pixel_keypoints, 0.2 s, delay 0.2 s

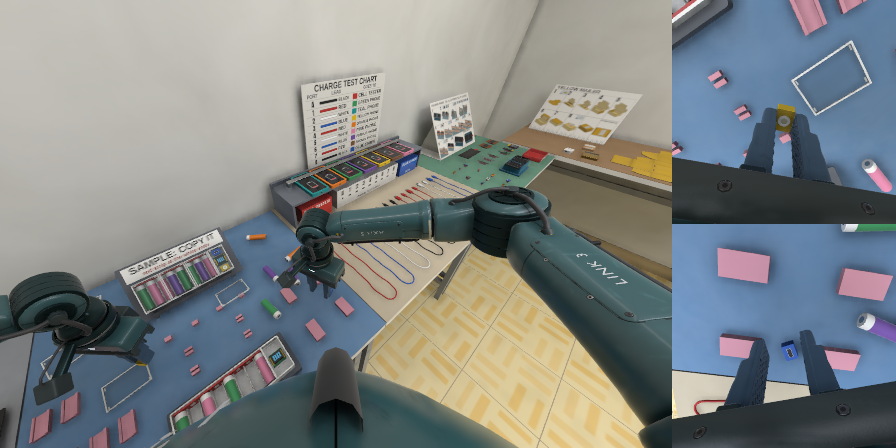R -40 165 563, 0 75 66, -88 -31 35, 30. L -385 259 441, -1 75 66, -100 -2 2, 15. Base. Head 0 41. Camera 565, 0 -75 -66

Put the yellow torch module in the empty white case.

R492545584501593577484584569 L340645512362681519374690503 B500500500 E500500
